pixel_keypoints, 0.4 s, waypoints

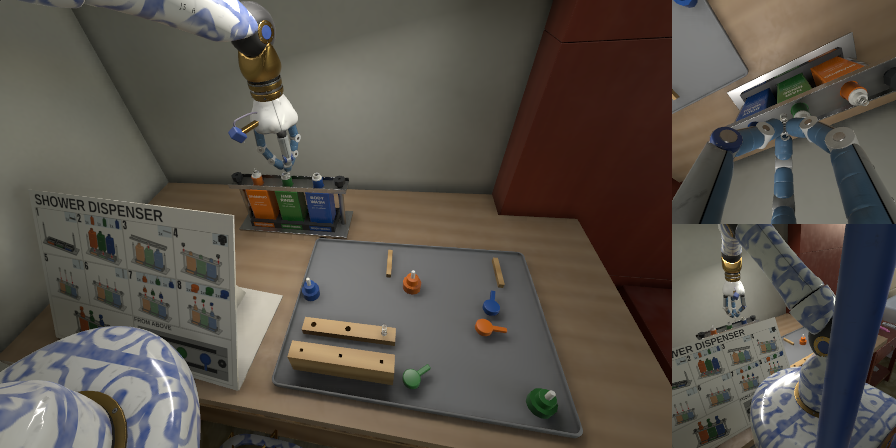R -109 -132 660, 9 69 72, -41 -63 65, 5, tips 0 -10 146, 10 6 147, -10 5 146. Base. Camera 538, -9 -73 -68

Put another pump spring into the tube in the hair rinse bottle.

R431322534446402535443396527t500503499i497498498m503498499 B500500500
